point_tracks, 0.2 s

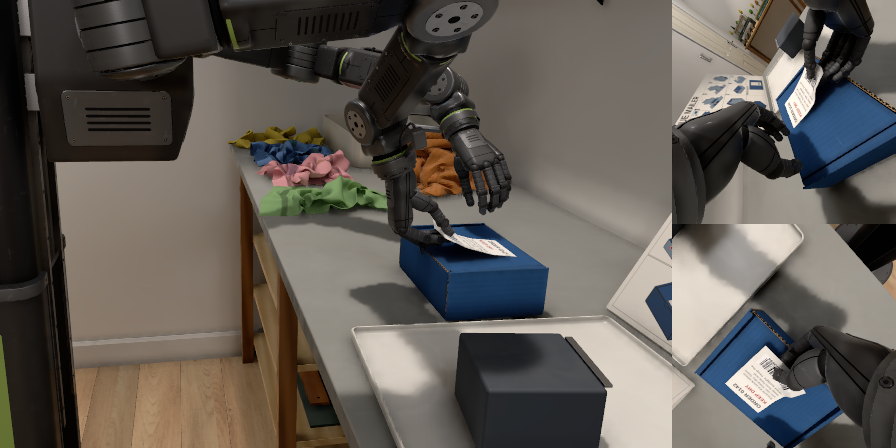R 159 15 997, 84 46 27, -49 87 3, 0, tips 12 34 104, 16 43 104, 4 42 105, -10 38 103, -23 53 92. L 227 -33 1094, 18 94 30, -29 -24 92, 36, tips 13 -15 104, 18 -64 106, 3 -64 105, -11 -64 102, -23 -66 92. Base. Camera 390, 3 -96 -28
0: (376.3, 194.4, 0.964)
1: (447.6, 227.6, 0.996)
2: (440.9, 239.6, 0.997)
3: (0.012, 0.034, 0.104)
4: (0.016, 0.043, 0.104)
5: (0.004, 0.042, 0.105)
6: (-0.010, 0.038, 0.103)
7: (-0.023, 0.053, 0.092)
10: (467.4, 129.0, 1.058)
11: (468.3, 198.7, 1.120)
12: (485.2, 206.1, 1.068)
13: (0.013, -0.015, 0.104)
14: (0.018, -0.064, 0.106)
15: (0.003, -0.064, 0.105)
16: (-0.011, -0.064, 0.102)
17: (-0.023, -0.066, 0.092)
base: (0.000, 0.000, 0.000)

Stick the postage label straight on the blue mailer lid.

0: (377.6, 193.8, 0.965)
1: (448.8, 227.0, 0.998)
2: (442.1, 238.9, 0.998)
3: (0.013, 0.052, 0.096)
4: (0.016, 0.034, 0.101)
5: (0.004, 0.036, 0.102)
10: (478.9, 134.6, 1.019)
11: (479.0, 206.3, 1.081)
12: (497.3, 214.5, 1.029)
13: (0.012, -0.015, 0.104)
17: (-0.023, -0.067, 0.092)
